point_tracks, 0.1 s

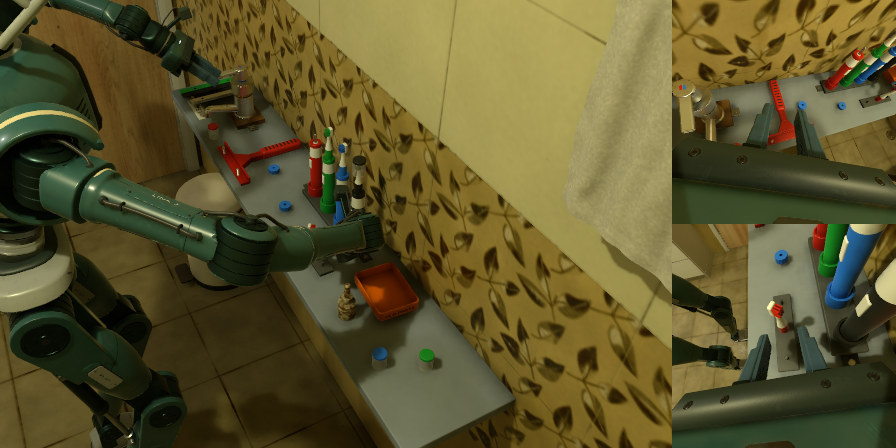R -28 37 1355, -38 10 92, 85 -35 39, 36. L -283 -342 1537, 76 46 45, 4 67 -74, 29. Camera 1003, 0 -74 -67
0: (344.8, 236.3, 1.245)
1: (309.8, 245.9, 1.344)
2: (333.1, 236.1, 1.366)
10: (167.9, 45.6, 1.482)
11: (212.1, 81.1, 1.519)
12: (214.2, 70.5, 1.555)

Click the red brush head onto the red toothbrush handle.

0: (344.9, 236.4, 1.245)
1: (309.9, 245.9, 1.344)
2: (333.2, 236.2, 1.366)
10: (164.5, 40.3, 1.499)
11: (207.9, 76.0, 1.534)
12: (210.6, 65.7, 1.570)
